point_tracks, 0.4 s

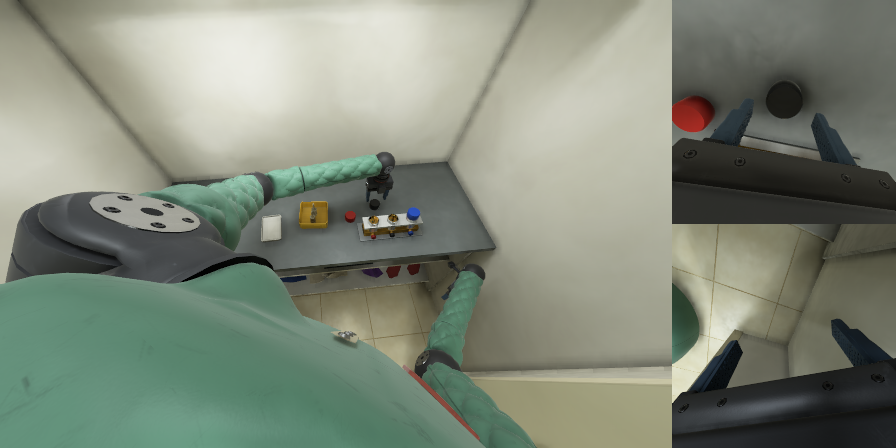R 571 325 1106, 1 56 83, 78 -52 35, 110. L 190 -124 1063, 0 56 83, 99 -11 8, 72. Base. Head 34 55. Camera 1677, 0 -56 -83
0: (462.0, 280.4, 1.007)
1: (442.6, 297.2, 1.084)
2: (458.5, 280.9, 1.129)
10: (379.3, 178.4, 0.964)
11: (384.5, 195.8, 1.066)
12: (365.6, 197.9, 1.059)
base: (0.000, 0.000, 0.000)
head: (0.591, 0.967)

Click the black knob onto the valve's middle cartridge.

0: (461.9, 280.4, 1.007)
1: (442.6, 297.2, 1.084)
2: (458.5, 280.9, 1.129)
10: (377.7, 186.6, 1.005)
11: (382.9, 202.6, 1.108)
12: (364.7, 204.6, 1.101)
